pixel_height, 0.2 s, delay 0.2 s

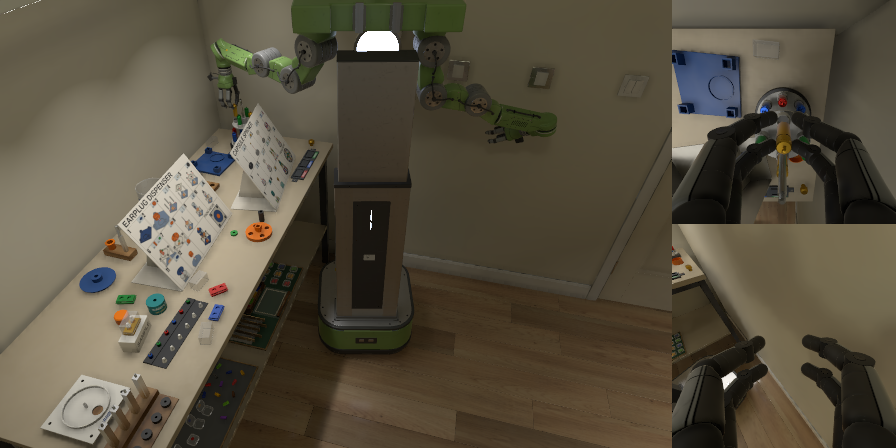R 671 990 1775, -50 54 68, 80 0 59, 40, tips 18 -28 147, 18 28 146, -18 28 146, -18 -28 147. L -502 943 1997, 0 100 0, 29 0 96, 14, tips 18 15 147, 18 -15 146, -18 -16 146, -18 16 147. Base. Camera 1150, -1 64 77, 100 1 0

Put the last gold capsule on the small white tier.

R493134160500500500501t500501500i500500500m500500500r500500499 L229104208500500500501t500500501i500500500m500506498r500493498 B500500500
